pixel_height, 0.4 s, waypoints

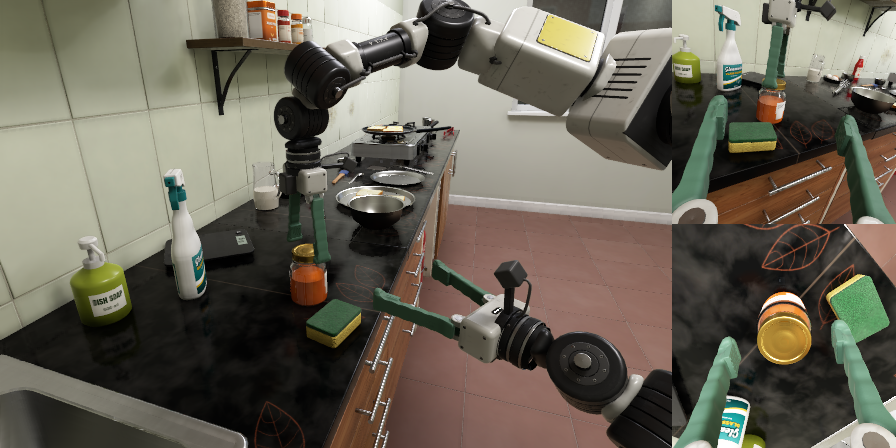R -62 326 710, 0 100 0, 51 0 -86, 105. L 114 313 529, -64 0 77, 77 0 64, 124. Camera 449, 0 37 93, 100 1 0

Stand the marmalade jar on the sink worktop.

R326220173 L411284136500500500499
